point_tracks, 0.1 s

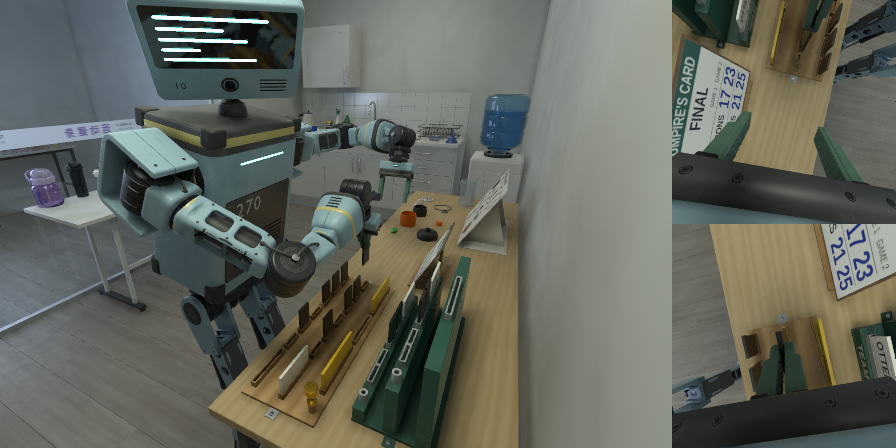R 92 63 1039, 19 72 67, 89 16 -42, 5. L 195 -91 1149, -15 99 7, -89 -17 42, 77. Base. Camera 632, -1 -92 -38
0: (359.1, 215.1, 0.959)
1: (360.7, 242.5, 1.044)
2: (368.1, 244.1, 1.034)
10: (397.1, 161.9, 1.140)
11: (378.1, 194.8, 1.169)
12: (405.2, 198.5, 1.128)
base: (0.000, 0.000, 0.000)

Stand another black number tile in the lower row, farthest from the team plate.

0: (359.5, 209.1, 0.919)
1: (361.8, 238.3, 1.004)
2: (367.9, 239.5, 0.995)
10: (397.1, 161.9, 1.139)
11: (378.1, 194.9, 1.169)
12: (405.2, 198.6, 1.128)
